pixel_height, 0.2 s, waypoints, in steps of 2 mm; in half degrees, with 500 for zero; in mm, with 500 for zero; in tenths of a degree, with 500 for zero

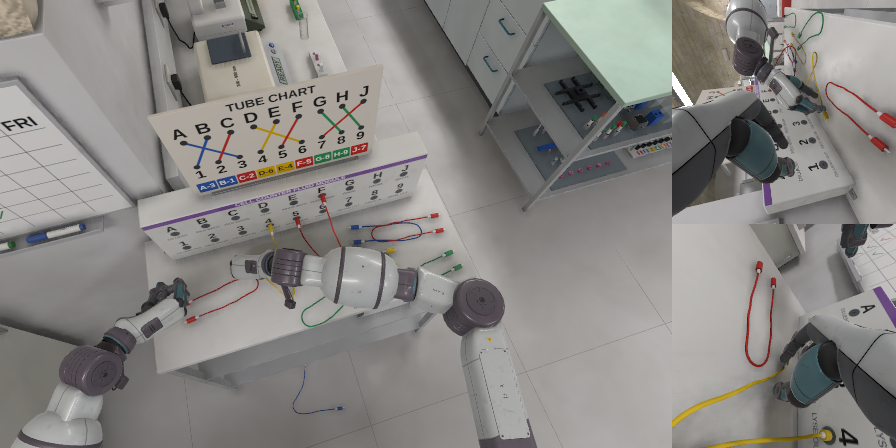R -237 1094 406, -6 88 47, -100 -5 -3, 17, tips 21 38 153, 29 96 155, 9 55 93. L -409 942 292, -22 51 83, -96 6 -29, 7, tips 21 -38 153, 24 -78 155, 9 -54 93. Base. Camera 2002, 0 90 44, 100 0 0

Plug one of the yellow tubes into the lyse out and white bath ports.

R253262459500500500499t500500500i493500499m499499500 L168285530500500500499t500500500i500500500m500500500 B500500500
